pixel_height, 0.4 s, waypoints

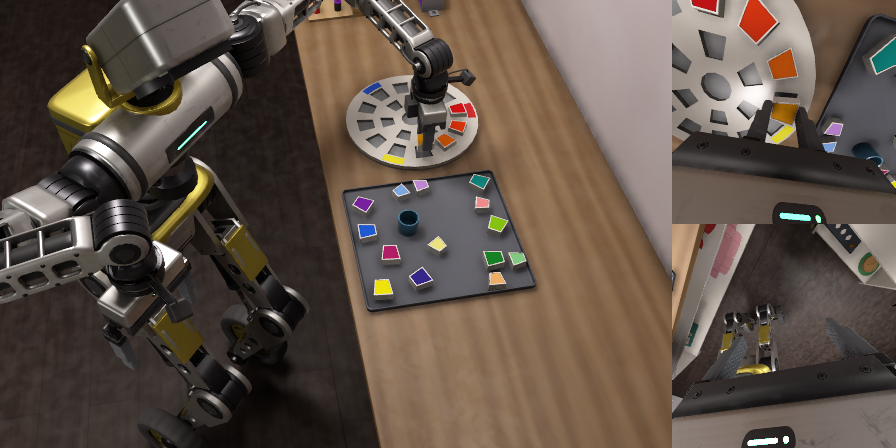R -262 880 531, 0 100 0, -52 0 -85, 110. L 157 1116 1122, 0 100 1, 17 1 -99, 33. Base. Camera 1172, -2 78 63, 100 3 0

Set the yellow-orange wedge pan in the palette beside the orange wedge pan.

R159326292 L423145032500500500496 B500500500
